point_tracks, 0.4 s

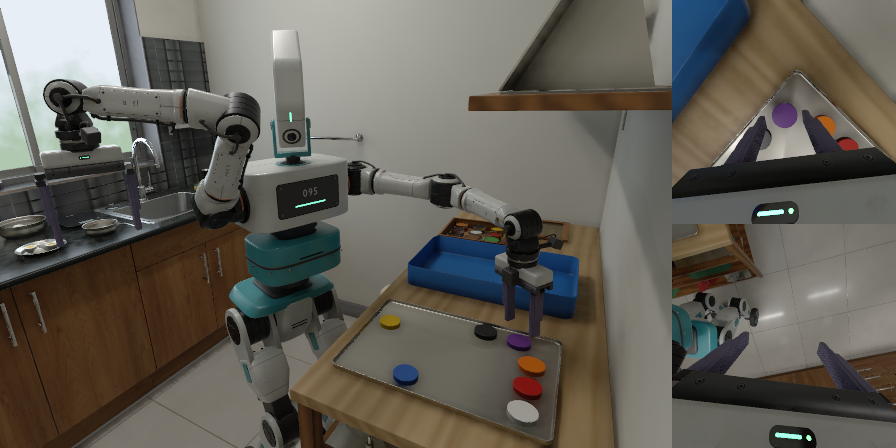R -477 14 804, 3 95 32, -79 22 -57, 128. L 450 240 961, 15 92 35, 34 28 -90, 67. Base. Camera 614, -3 -95 -32
0: (85.6, 171.5, 0.765)
1: (138.6, 222.0, 0.846)
2: (55.9, 238.9, 0.761)
10: (521.2, 278.8, 0.918)
11: (534.9, 331.7, 0.921)
12: (507.5, 313.4, 1.000)
base: (0.000, 0.000, 0.000)

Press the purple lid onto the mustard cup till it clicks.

0: (85.5, 171.6, 0.765)
1: (138.5, 222.1, 0.846)
2: (55.8, 239.1, 0.761)
10: (519.2, 292.1, 0.928)
11: (532.8, 344.4, 0.931)
12: (505.8, 325.3, 1.009)
